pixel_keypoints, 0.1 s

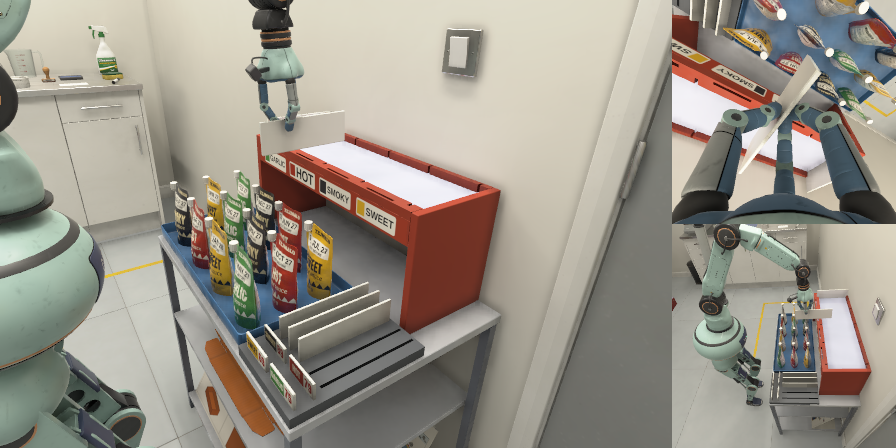R -105 -212 891, 6 89 45, -57 -34 75, 0, tips 0 -11 147, 5 4 145, -5 4 146. Base. Camera 571, 2 -90 -44

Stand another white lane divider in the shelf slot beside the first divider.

R448257553460344546452341556t500520488i479486484m521486483 B500500500
